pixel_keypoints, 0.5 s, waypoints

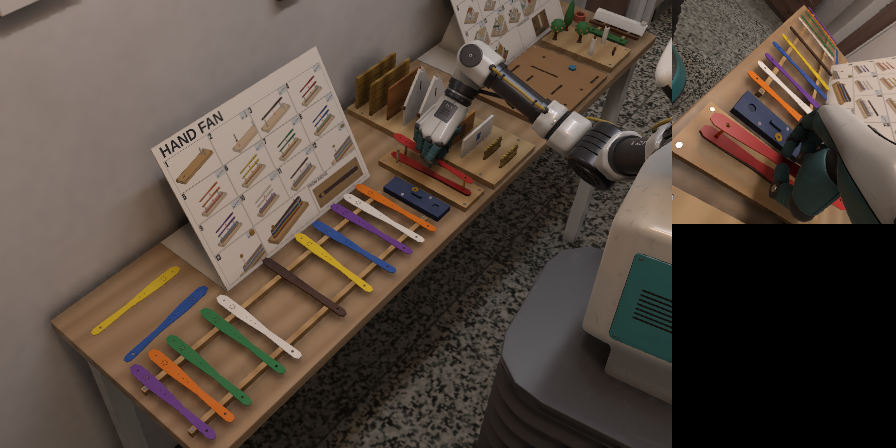R 207 -129 1567, -12 67 73, -63 52 -58, 2, tips 18 34 106, 18 57 109, 7 43 70, -9 41 62, -21 39 57. Base. Camera 1866, 0 -70 -72

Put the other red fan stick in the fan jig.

R607342504598407501594412504t500501499i500497499m500500500r500500500l500500500 B500500500
